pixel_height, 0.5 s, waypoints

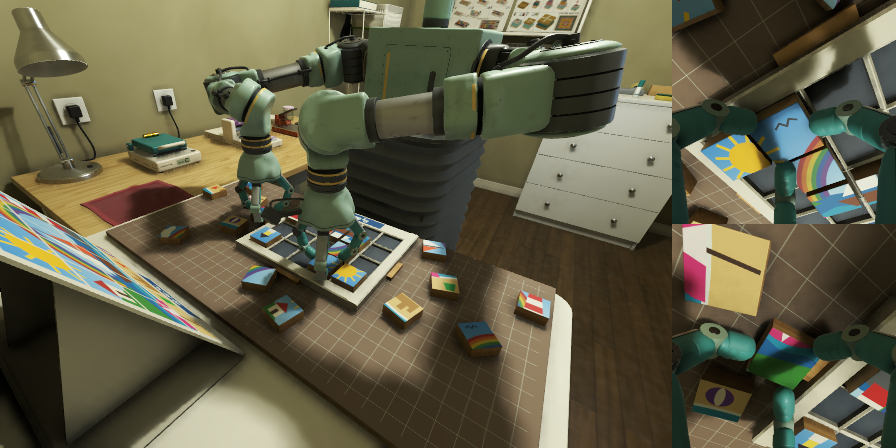R -152 350 615, 1 100 -1, 87 -2 -49, 48, tips 0 -32 133, 28 16 133, -28 16 133. L -3 338 425, 2 100 -1, -81 2 59, 45, tips 0 29 135, 28 -14 133, -28 -15 134. Base. Camera 377, 2 52 86, 100 -4 0

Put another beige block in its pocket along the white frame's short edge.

R263213027500500499481t500508497i488493494m512493494 L326258048500500500509t500506500i504498507m496498506 B501499500
